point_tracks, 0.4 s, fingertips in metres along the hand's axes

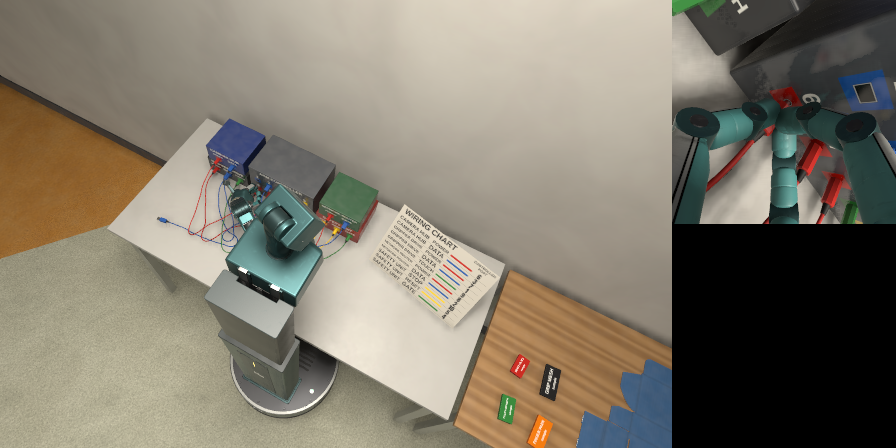R -337 -138 1845, 33 -40 86, 93 -4 -37, 0, tips 0 -12 151, 1 1 147, -10 6 151. Base. Camera 2449, 8 -46 -88
0: (240.0, 200.1, 1.743)
1: (252.7, 190.2, 1.849)
2: (256.8, 189.9, 1.842)
3 thumb: (0.000, -0.012, 0.151)
4 index: (0.001, 0.001, 0.147)
5 middle: (-0.010, 0.006, 0.151)
base: (0.000, 0.000, 0.000)

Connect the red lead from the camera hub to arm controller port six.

0: (240.0, 200.2, 1.744)
1: (250.9, 190.5, 1.854)
2: (258.6, 189.9, 1.840)
3 thumb: (0.000, -0.018, 0.152)
4 index: (0.016, 0.009, 0.152)
5 middle: (-0.016, 0.009, 0.152)
